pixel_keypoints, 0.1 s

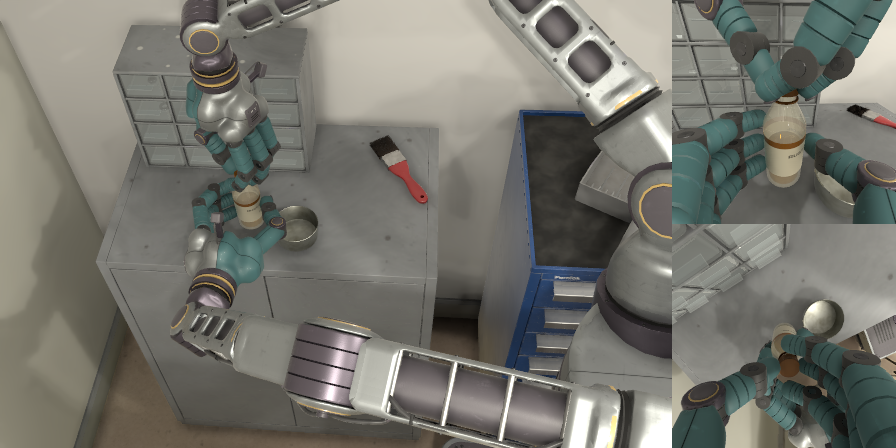R -196 -112 1515, 6 61 79, 83 42 -38, 24, tips 0 -20 231, 37 8 229, 0 32 236, -37 8 229. L -188 -41 1588, 16 -65 74, 99 9 -13, 51, tips 0 41 232, 37 -36 234, 0 -38 234, -37 -38 234. Camera 1317, -5 -61 -79

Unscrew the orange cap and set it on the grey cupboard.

R392350498397410497408418500t500519492i500500500m500469489r500500500 L395526500422471500397467499t500486496i500506499m500508498r500507499
